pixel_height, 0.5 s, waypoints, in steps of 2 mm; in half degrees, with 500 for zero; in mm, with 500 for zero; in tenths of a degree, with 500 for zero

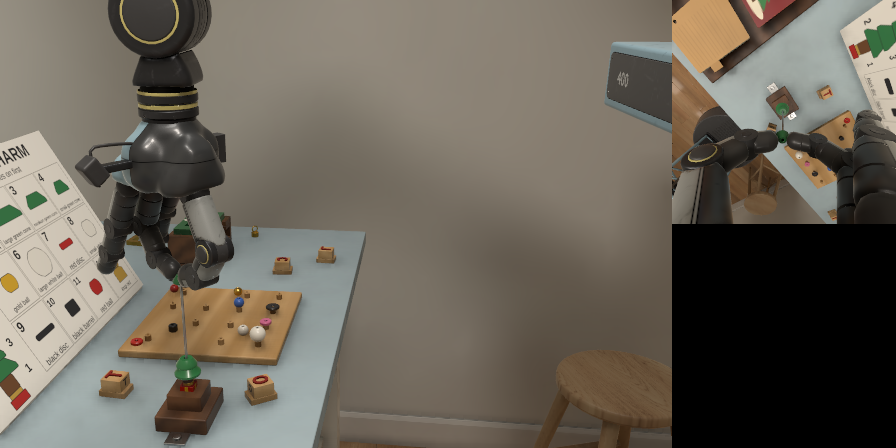R -170 286 683, -1 100 1, -73 -2 69, 10, tips 0 -19 158, 30 103 173, 0 14 161, -30 97 175. Base. Camera 1261, 0 31 95, 100 0 0

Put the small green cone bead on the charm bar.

R181306470500500500490t500504498i500506495m500494497r500500500 B500500500
